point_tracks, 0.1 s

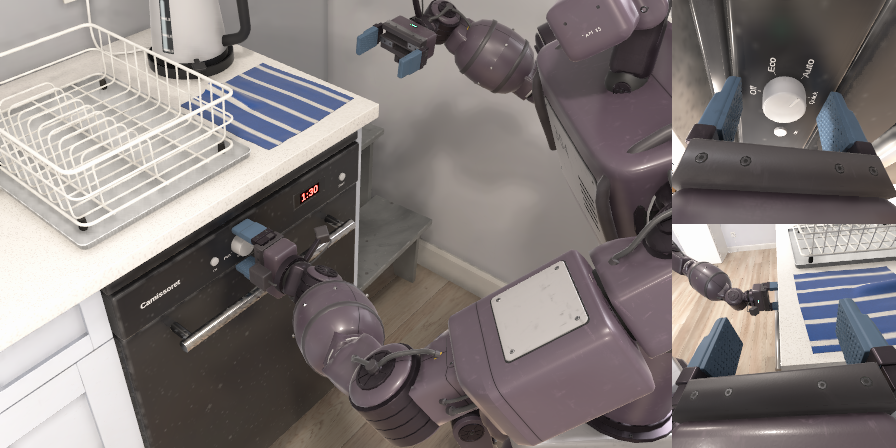R 88 -319 1352, -69 51 -52, -73 -52 45, 94. L -159 41 1267, -76 -41 51, 0 79 62, 75. Camera 1607, 0 -78 -63
0: (421.5, 30.8, 1.415)
1: (405.1, 67.0, 1.327)
2: (359.5, 41.9, 1.378)
10: (294.5, 276.3, 1.205)
11: (247.1, 266.2, 1.296)
12: (243.1, 225.0, 1.237)

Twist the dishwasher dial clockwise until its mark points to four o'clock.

0: (421.6, 30.7, 1.415)
1: (405.1, 66.9, 1.327)
2: (359.5, 41.9, 1.378)
10: (304.6, 282.1, 1.194)
11: (256.5, 275.3, 1.291)
12: (252.1, 226.0, 1.220)
